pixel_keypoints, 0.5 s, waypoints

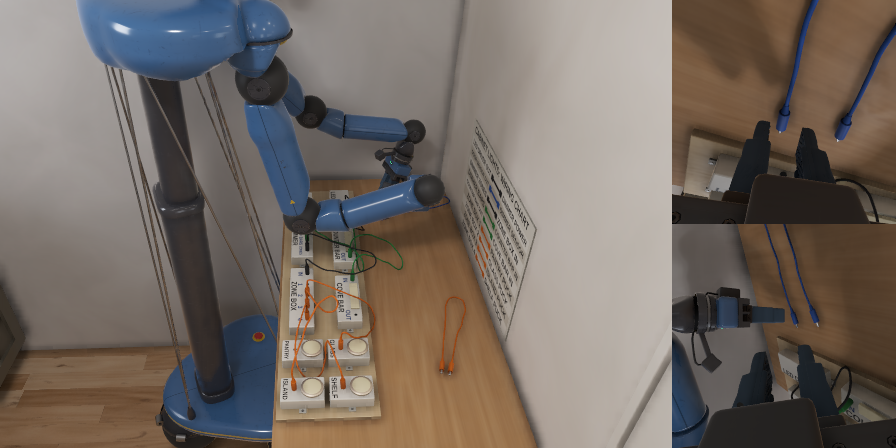R 209 -79 1574, -7 1 100, 3 100 -1, 25. L 157 -100 1818, -36 82 45, 30 56 -77, 25. Base. Camera 1059, 1 -80 -60

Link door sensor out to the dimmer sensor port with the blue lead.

R582452500573445500573469500 L558422512545473510540462510 B500500500
